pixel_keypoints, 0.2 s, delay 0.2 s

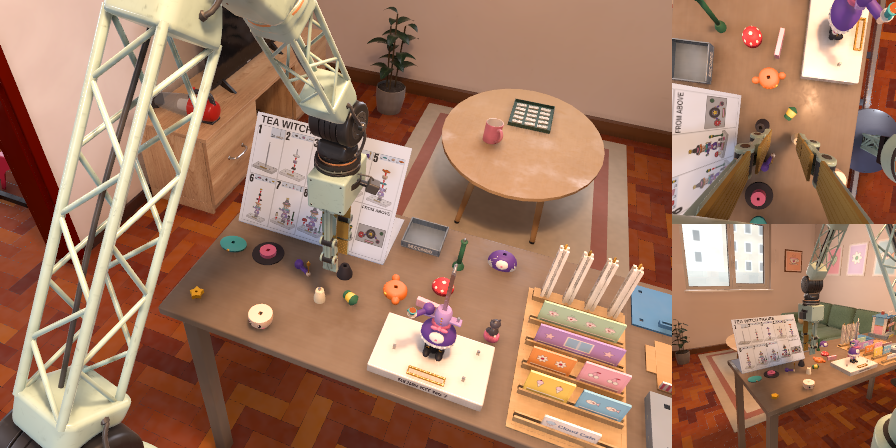R 0 65 1175, -1 76 65, -40 59 -70, 50. Camera 956, 3 -75 -66

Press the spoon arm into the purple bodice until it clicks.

R471470555480516549462540556
